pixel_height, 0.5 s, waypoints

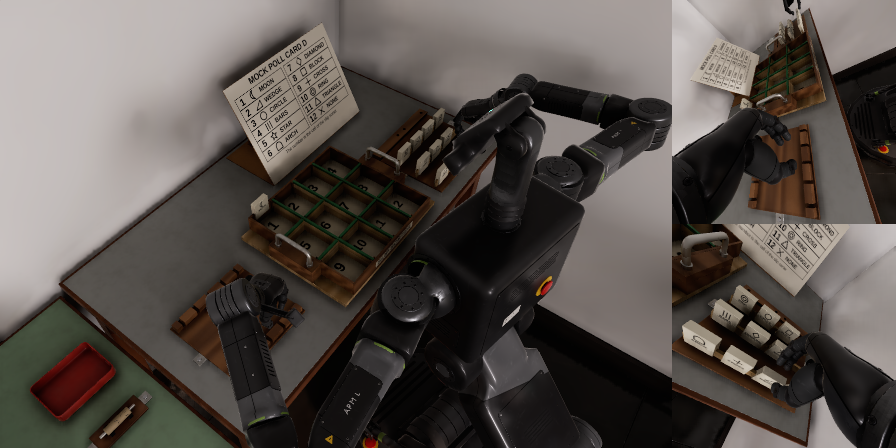R 389 1064 1218, 0 100 0, -79 0 61, 27, tips 15 26 124, 23 68 125, 7 68 125, -10 41 66, -22 39 59. L -123 984 578, 0 100 0, -28 0 -96, 30, tips 15 -25 124, 24 -70 125, 7 -69 125, -10 -41 66, -22 -39 60. Base. Camera 1150, 0 77 64, 100 -1 0

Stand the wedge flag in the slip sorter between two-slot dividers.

R465139068500500500495t500506499i500498500m499498500r500500499l500500499 L272312165500501500501t500501500i500500500m500500500r500500499l500500500 B500500500
